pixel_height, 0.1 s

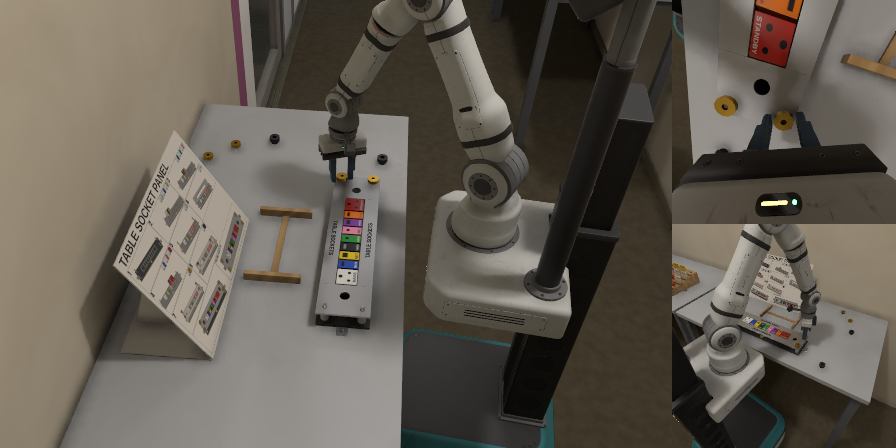R 31 1084 1353, 0 100 0, -96 0 -27, 34. Base. Camera 1145, 1 68 73, 100 -1 0

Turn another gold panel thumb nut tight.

R341174061500500500487 B500500500
